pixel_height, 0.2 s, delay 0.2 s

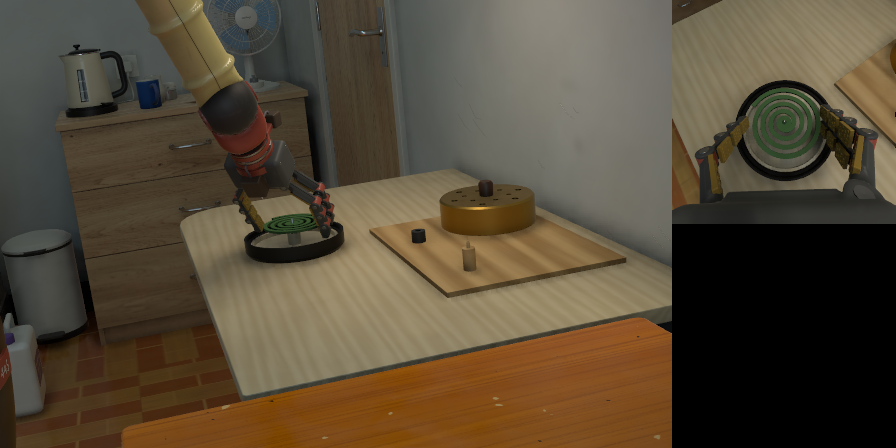R -113 376 1416, 20 80 56, 94 0 -34, 110. Camera 417, -3 26 96, 99 11 0

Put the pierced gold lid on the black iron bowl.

R291224040500500500513
